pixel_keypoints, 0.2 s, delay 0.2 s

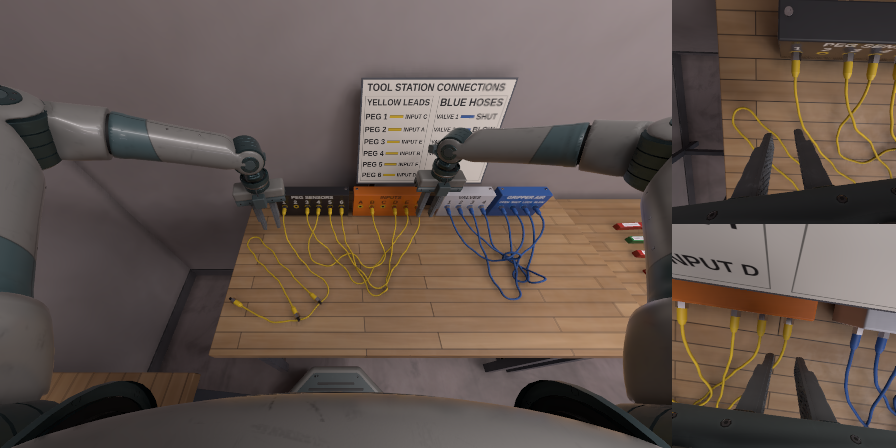R 301 -39 791, 0 61 79, 100 0 0, 30. L -206 0 742, 0 61 79, 98 -14 11, 30. Base. Head 0 52. Camera 701, 0 -61 -79

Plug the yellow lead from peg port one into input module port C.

R602444468582483472596483472 L396522394418548420402564396 B500500500
